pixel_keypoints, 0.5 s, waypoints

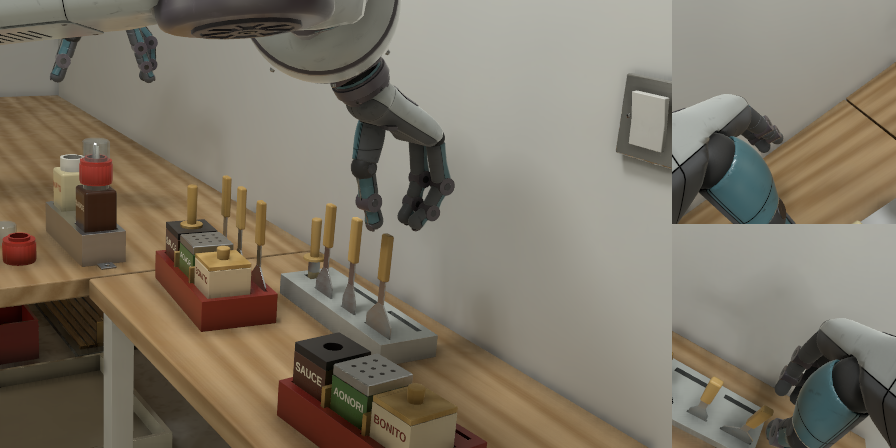R 69 -14 1213, -7 96 28, 87 -8 49, 29, tips 22 33 154, 30 82 154, 6 83 154. L -370 -243 1606, -7 96 29, -90 7 -43, 119, tips 21 14 152, 30 -130 154, 6 -130 154. Base. Camera 516, 7 -96 -29

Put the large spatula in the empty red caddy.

R559388511533535509569528511t500500500i500501500m500501500 L269158500
